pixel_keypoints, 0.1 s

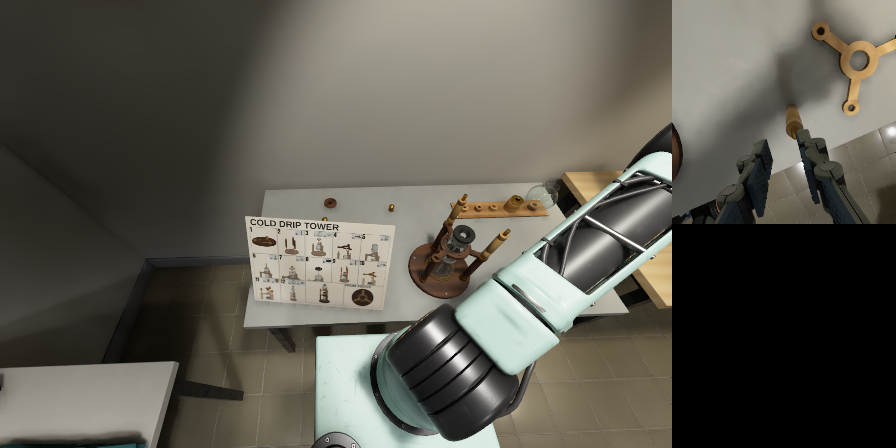R 666 98 749, -1 58 81, 99 12 -8, 28. Base. Camera 1575, 0 -58 -82

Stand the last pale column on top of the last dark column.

R768519503724552503742555502 B500500500
